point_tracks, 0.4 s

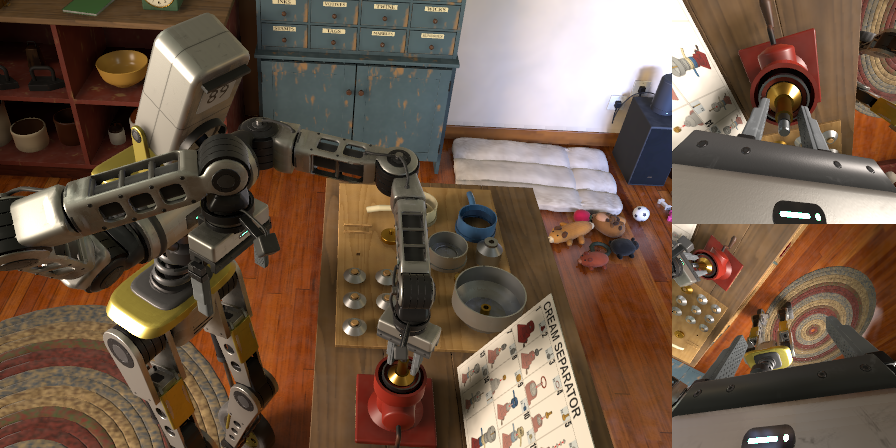R -147 83 969, -4 75 66, -57 52 -63, 110. L 135 278 1342, -4 75 66, -87 -35 35, 40. Base. Camera 2036, 4 -75 -66
0: (228.1, 217.8, 0.890)
1: (262.5, 255.8, 1.010)
2: (202.1, 307.7, 0.928)
10: (409.1, 322.5, 1.263)
11: (388.9, 355.5, 1.353)
12: (416.0, 368.3, 1.332)
base: (0.000, 0.000, 0.000)

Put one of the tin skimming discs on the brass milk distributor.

0: (228.0, 217.7, 0.890)
1: (262.4, 255.7, 1.010)
2: (202.1, 307.7, 0.928)
10: (411.8, 304.3, 1.234)
11: (391.0, 339.2, 1.323)
12: (418.8, 352.0, 1.302)
